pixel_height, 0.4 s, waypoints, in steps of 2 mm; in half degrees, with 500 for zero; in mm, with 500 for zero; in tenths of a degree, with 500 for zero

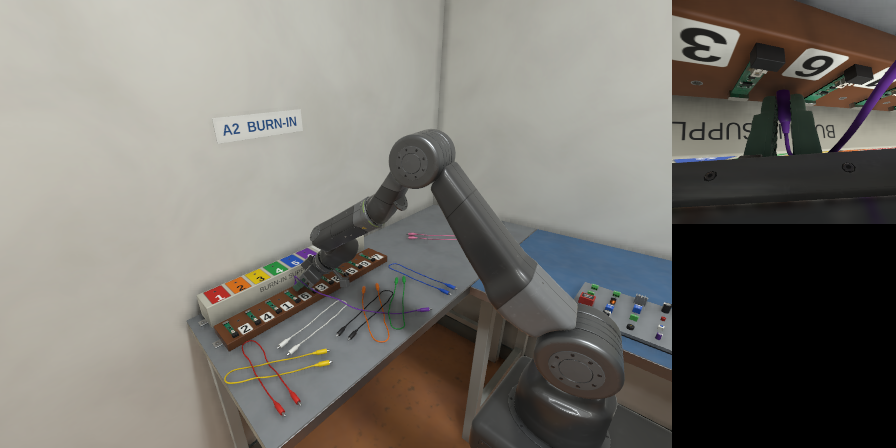R -160 559 830, -67 70 22, -33 -1 -94, 11. Base. Camera 1406, -3 39 92, 100 7 0

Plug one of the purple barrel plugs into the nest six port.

R298284424500500500510
